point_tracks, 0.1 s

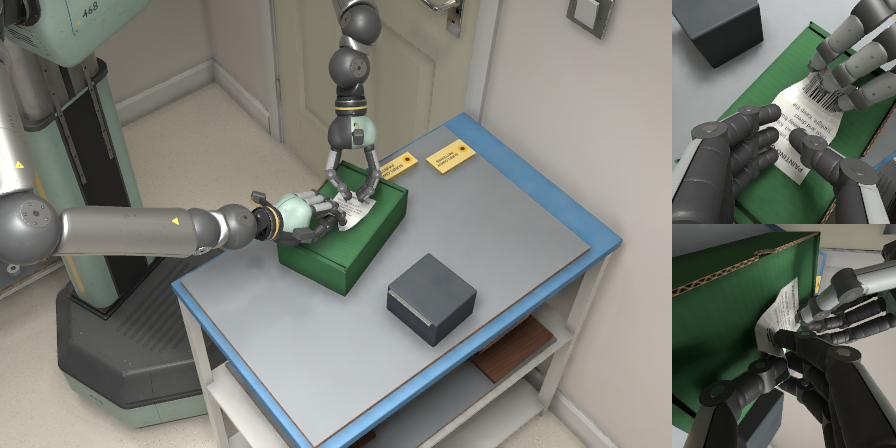R -7 -14 1588, 70 -8 71, 27 -89 -37, 0, tips 0 -6 144, 23 1 145, 0 7 147, -23 -1 144. L 35 -61 1632, 4 97 23, -100 5 -3, 8, tips 0 14 145, 23 -12 146, 0 -12 147, -23 -11 146. Base. Camera 2137, 0 -63 -78
0: (283.0, 220.5, 1.503)
1: (329.5, 220.1, 1.592)
2: (332.4, 210.4, 1.585)
3: (0.000, -0.006, 0.144)
4: (0.023, 0.001, 0.145)
5: (0.000, 0.007, 0.147)
6: (-0.023, -0.001, 0.144)
10: (350.9, 128.0, 1.605)
11: (346.0, 191.3, 1.632)
12: (360.8, 190.6, 1.632)
13: (0.000, 0.014, 0.145)
14: (0.023, -0.012, 0.146)
15: (0.000, -0.012, 0.147)
16: (-0.023, -0.011, 0.146)
base: (0.000, 0.000, 0.000)

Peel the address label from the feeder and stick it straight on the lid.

0: (283.1, 220.6, 1.503)
1: (329.5, 220.3, 1.593)
2: (332.5, 210.5, 1.585)
3: (0.000, -0.004, 0.143)
4: (0.023, 0.000, 0.145)
5: (0.000, 0.003, 0.145)
10: (350.4, 130.1, 1.609)
11: (345.4, 193.2, 1.637)
12: (360.1, 192.4, 1.637)
13: (0.000, 0.013, 0.146)
14: (0.023, -0.011, 0.146)
15: (0.000, -0.012, 0.146)
16: (-0.023, -0.012, 0.146)
